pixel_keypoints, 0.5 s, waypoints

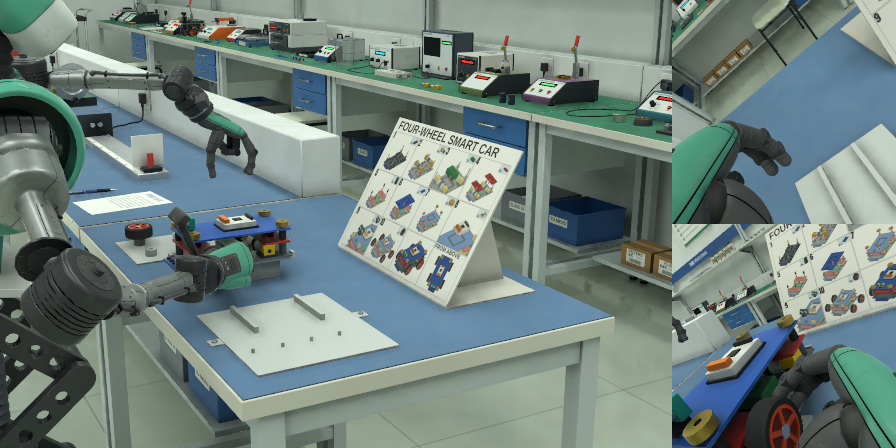R -211 65 1710, -35 11 93, 89 -27 37, 50, tips 11 9 124, 24 73 124, 6 74 124, -11 43 56, -22 41 51. L -230 -118 2073, 1 96 27, -90 12 -42, 66, tips 15 -6 124, 23 -88 126, 6 -87 126, -10 -40 66, -21 -39 60. Base. Camera 583, -1 -96 -27

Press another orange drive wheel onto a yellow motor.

R400541504369558505398544502t509554482i497478494m500478493r500500500l501499501 L392339502374423501414417503t500500500i500500500m500500500r500500500l500500500 B500500501
